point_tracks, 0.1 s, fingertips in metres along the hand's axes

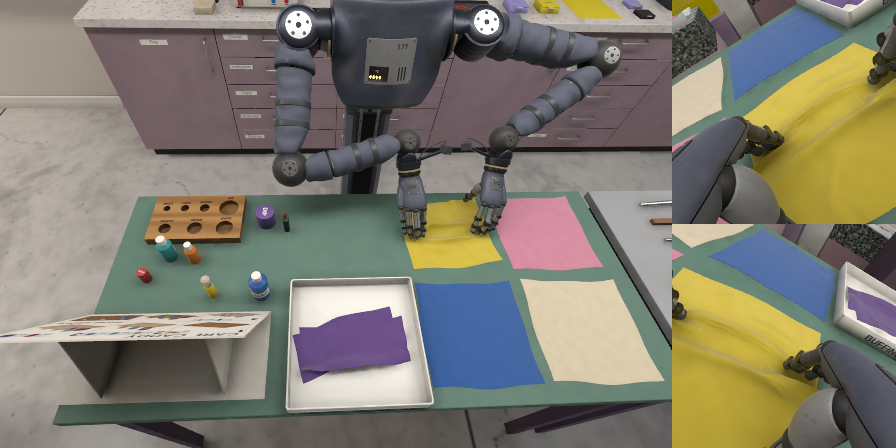R 235 -18 1029, 17 59 79, 2 80 -60, 96, tips 15 -12 123, 21 103 125, 4 109 125, -13 107 122, -28 104 103. L 393 -29 1043, -22 59 78, -2 -80 60, 96, tips 15 12 123, 21 -104 125, 4 -107 125, -13 -107 122, -28 -104 102. Base. Camera 826, 3 -59 -80
0: (417.2, 189.2, 0.934)
1: (413.6, 201.5, 1.064)
2: (419.9, 233.3, 0.994)
3 thumb: (0.015, -0.012, 0.123)
4 index: (0.021, 0.103, 0.125)
5 middle: (0.004, 0.109, 0.125)
6 ring: (-0.013, 0.107, 0.122)
7 little: (-0.028, 0.104, 0.103)
10: (492.9, 185.4, 0.949)
11: (465.1, 198.1, 1.078)
12: (474.9, 229.2, 1.007)
13 thumb: (0.015, 0.012, 0.123)
14 index: (0.021, -0.104, 0.125)
15 middle: (0.004, -0.107, 0.125)
16 ring: (-0.013, -0.107, 0.122)
17 little: (-0.028, -0.104, 0.102)
base: (0.000, 0.000, 0.000)

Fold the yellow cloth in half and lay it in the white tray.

0: (417.2, 188.3, 0.936)
1: (413.5, 200.4, 1.066)
2: (419.8, 232.2, 0.997)
4 index: (0.021, 0.106, 0.124)
5 middle: (0.004, 0.103, 0.127)
10: (492.0, 184.0, 0.954)
11: (464.4, 196.5, 1.082)
12: (474.0, 227.5, 1.013)
14 index: (0.021, -0.106, 0.125)
15 middle: (0.004, -0.101, 0.126)
17 little: (-0.028, -0.104, 0.103)
